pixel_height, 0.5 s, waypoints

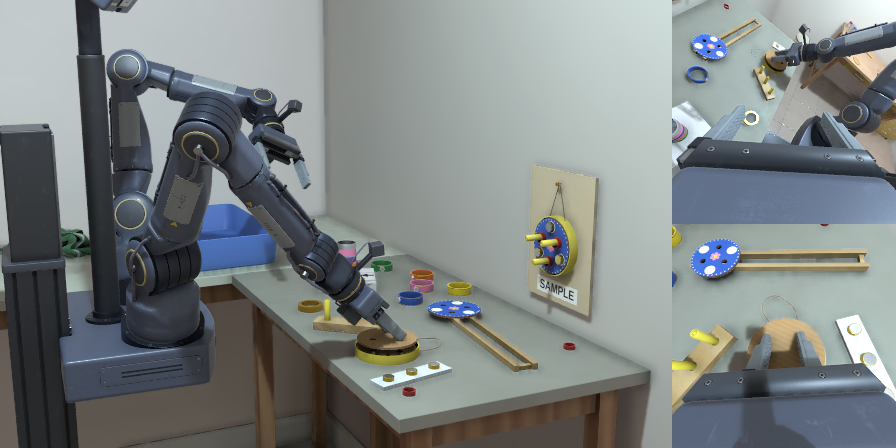R 102 535 1544, 64 72 28, 39 0 -92, 37. L -113 291 1879, 30 60 -74, -69 -40 -60, 110. Base. Camera 579, 0 21 98, 100 1 0

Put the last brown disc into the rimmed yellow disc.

R392338027500500500495 L285173289500500500500 B500500500
